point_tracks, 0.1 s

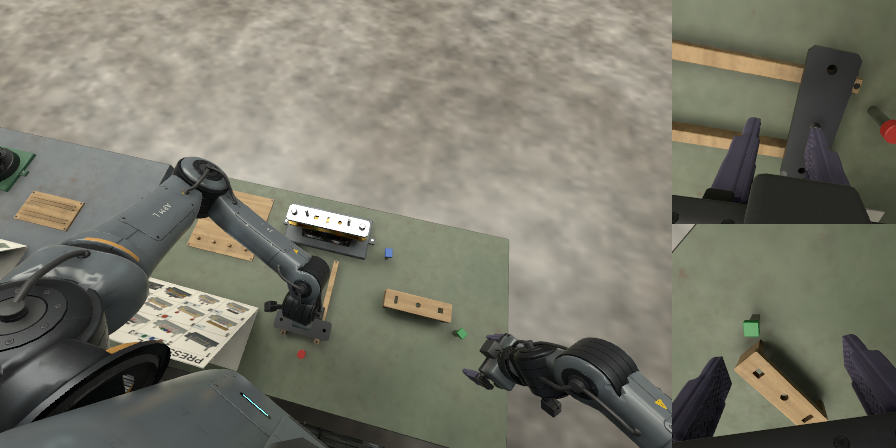R 355 324 655, 0 36 93, -69 67 -26, 94. L -77 257 791, 0 36 93, -24 91 -35, 40. Base. Camera 939, 0 -36 -93
0: (511.4, 362.4, 0.543)
1: (493.9, 337.9, 0.669)
2: (467.9, 375.5, 0.640)
10: (304.5, 307.7, 0.679)
11: (306.1, 321.2, 0.780)
12: (311.6, 300.3, 0.801)
base: (0.000, 0.000, 0.000)

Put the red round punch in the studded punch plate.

0: (511.5, 362.5, 0.542)
1: (494.0, 338.0, 0.669)
2: (468.0, 375.5, 0.640)
10: (299.9, 330.7, 0.659)
11: (302.2, 341.5, 0.760)
12: (308.0, 319.6, 0.782)
